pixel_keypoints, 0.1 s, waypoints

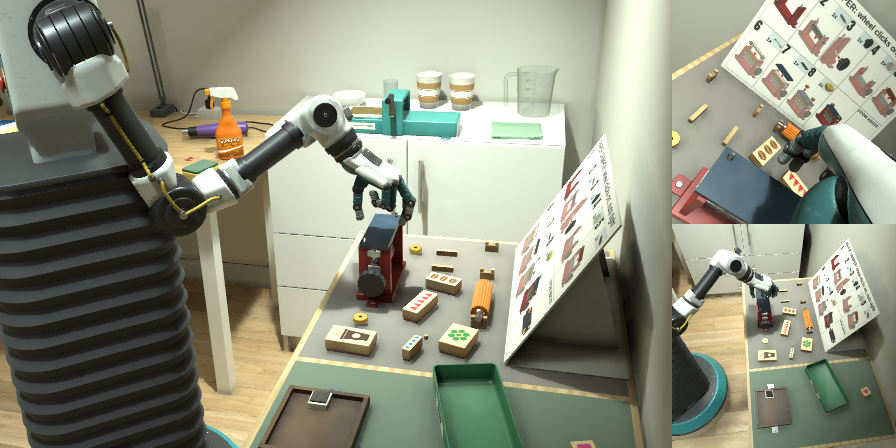R 87 -16 1421, 4 91 42, 97 7 -24, 67, tips 15 6 124, 24 88 125, 7 88 125, -10 40 66, -22 40 60. Base. Camera 728, -4 -91 -42

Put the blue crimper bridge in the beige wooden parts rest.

R543417507522502507567507507t500500500i500500500m500500500r500500499l500500500 B500500500
